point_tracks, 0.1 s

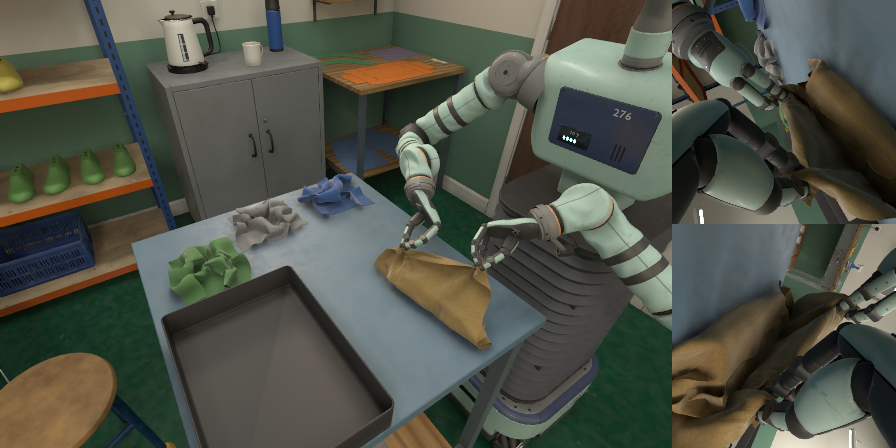R 148 44 764, -63 75 -19, 69 43 -58, 0, tips 13 30 105, 18 41 105, 2 38 105. L 260 70 680, -63 75 -19, 69 44 -58, 0, tips 12 -31 105, 18 -40 105, 3 -37 105. Base. Camera 576, -1 -80 -60
0: (441.5, 201.0, 0.786)
1: (403.6, 242.4, 0.770)
2: (411.5, 247.0, 0.758)
3: (0.013, 0.030, 0.105)
4: (0.018, 0.041, 0.105)
5: (0.002, 0.038, 0.105)
10: (514.2, 212.2, 0.702)
11: (483.2, 264.3, 0.674)
12: (473.2, 258.9, 0.685)
13: (0.012, -0.031, 0.105)
14: (0.018, -0.040, 0.105)
15: (0.003, -0.037, 0.105)
base: (0.000, 0.000, 0.000)

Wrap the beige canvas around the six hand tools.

0: (442.5, 201.9, 0.791)
1: (404.6, 242.7, 0.772)
2: (412.4, 247.3, 0.761)
3: (0.015, 0.053, 0.096)
4: (0.016, 0.026, 0.099)
5: (0.005, 0.032, 0.101)
10: (514.9, 213.7, 0.707)
11: (484.1, 265.2, 0.678)
12: (474.1, 259.7, 0.690)
13: (0.015, -0.052, 0.096)
14: (0.016, -0.027, 0.098)
15: (0.004, -0.031, 0.102)
